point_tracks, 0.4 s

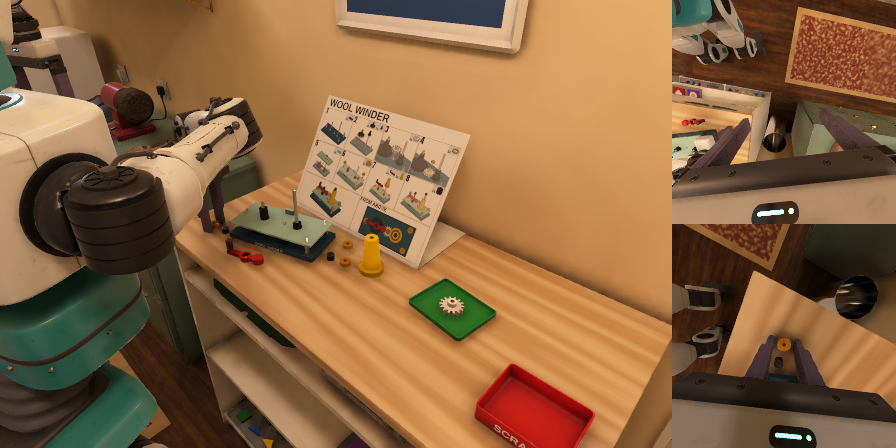R -309 -2 1126, 3 84 54, 48 -49 73, 36. L -619 -230 982, 3 84 54, -89 -22 40, 128. Base. Camera 1454, -3 -84 -54
0: (203.8, 179.9, 1.061)
1: (205.4, 227.7, 1.106)
2: (220.4, 216.9, 1.147)
10: (32.6, 62.5, 0.917)
11: (33.8, 114.5, 1.012)
12: (76.6, 123.2, 0.953)
base: (0.000, 0.000, 0.000)

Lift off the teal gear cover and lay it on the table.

0: (206.7, 164.7, 1.039)
1: (208.2, 214.1, 1.083)
2: (223.3, 203.7, 1.124)
